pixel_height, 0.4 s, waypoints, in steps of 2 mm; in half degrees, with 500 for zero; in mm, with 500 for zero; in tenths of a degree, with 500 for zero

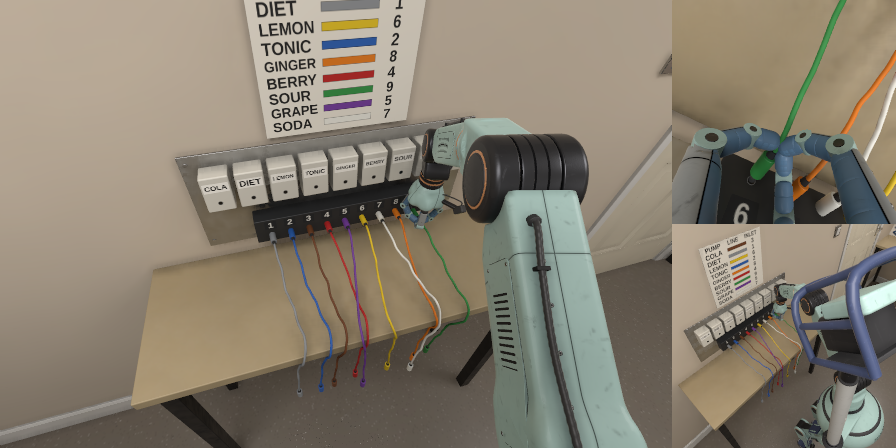R 227 605 628, -2 100 6, -95 0 -31, 1, tips 0 -13 133, 0 2 133, -9 5 132. Base. Camera 1515, 0 69 72, 100 0 0

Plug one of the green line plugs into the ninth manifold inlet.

R415221455501500500499t500512492i487490486m513493489 B500500500
